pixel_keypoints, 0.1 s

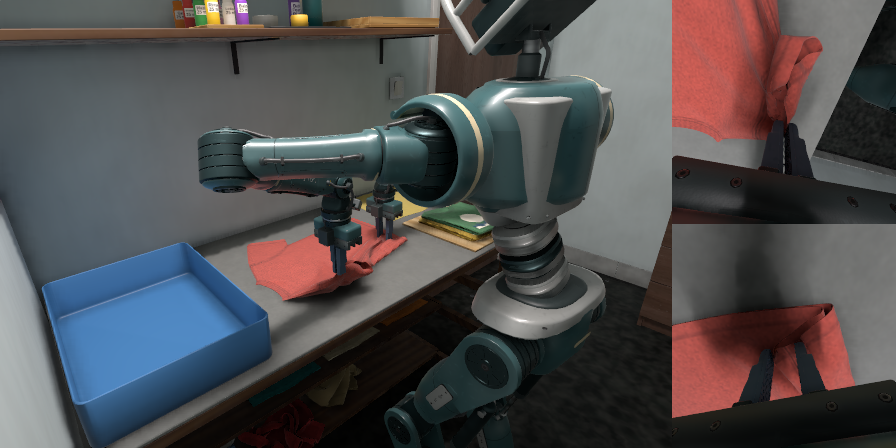R 154 36 1292, 6 92 39, 69 25 -68, 26. L 7 104 952, 5 91 40, 69 26 -68, 4. Base. Camera 570, -4 -92 -40

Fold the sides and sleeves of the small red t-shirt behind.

R547463500542513497552517502 L500494500507568497498561502 B500500500
